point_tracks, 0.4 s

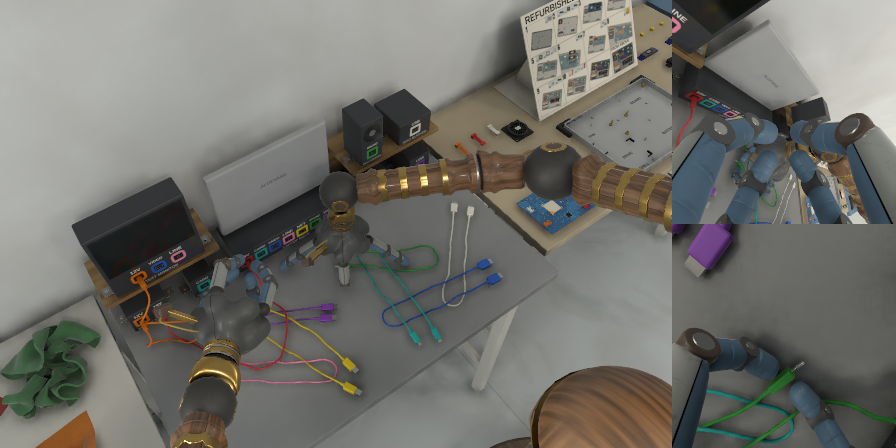R 22 104 1407, 5 60 80, -1 -80 60, 21, tips 0 -20 162, 146 0 157, 0 21 162, -146 0 158. L -167 87 1057, 6 -62 78, -35 -75 -57, 25, tips 0 22 179, 22 0 179, 0 -22 179, -22 0 179. Base. Camera 1184, -5 -60 -80
0: (341.7, 237.2, 1.311)
1: (344.1, 273.3, 1.395)
2: (343.7, 259.0, 1.419)
3: (0.000, -0.020, 0.162)
4: (0.146, 0.000, 0.157)
5: (0.000, 0.021, 0.162)
6: (-0.146, 0.000, 0.158)
10: (229.8, 320.4, 0.963)
11: (237.6, 262.1, 1.044)
12: (248.5, 279.4, 1.070)
13: (0.000, 0.022, 0.179)
14: (0.022, 0.000, 0.179)
15: (0.000, -0.022, 0.179)
16: (-0.022, 0.000, 0.179)
base: (0.000, 0.000, 0.000)

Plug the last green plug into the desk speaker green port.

0: (341.7, 237.6, 1.312)
1: (344.0, 271.8, 1.399)
2: (343.7, 261.1, 1.417)
3: (0.000, -0.014, 0.163)
4: (0.147, 0.000, 0.157)
5: (0.000, 0.015, 0.163)
10: (229.8, 320.3, 0.963)
11: (237.6, 262.1, 1.045)
12: (248.4, 279.3, 1.070)
